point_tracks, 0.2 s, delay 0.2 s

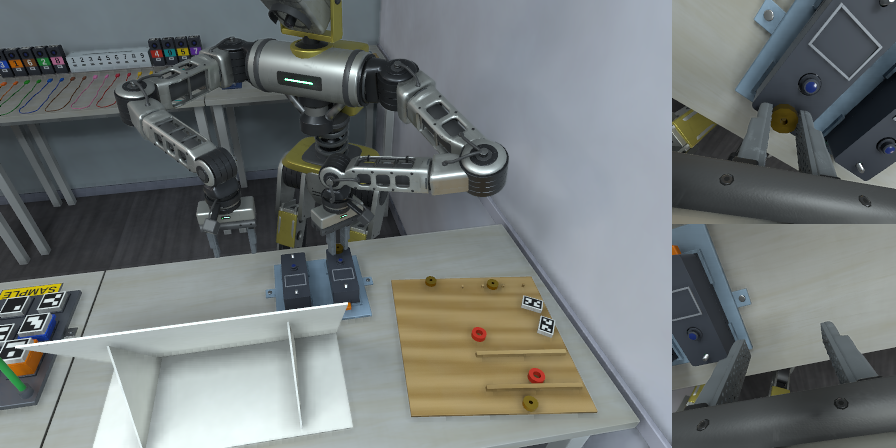R -219 55 954, 2 77 63, -99 11 -9, 68. L 5 53 1039, 2 78 63, -84 36 -41, 23. Base. Camera 772, -2 -77 -63
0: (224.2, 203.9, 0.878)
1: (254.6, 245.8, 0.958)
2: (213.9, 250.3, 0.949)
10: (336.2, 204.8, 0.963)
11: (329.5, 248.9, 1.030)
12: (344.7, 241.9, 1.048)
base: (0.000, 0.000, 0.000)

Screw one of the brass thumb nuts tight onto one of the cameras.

10: (336.3, 204.8, 0.963)
11: (330.7, 246.4, 1.037)
12: (343.6, 244.4, 1.041)
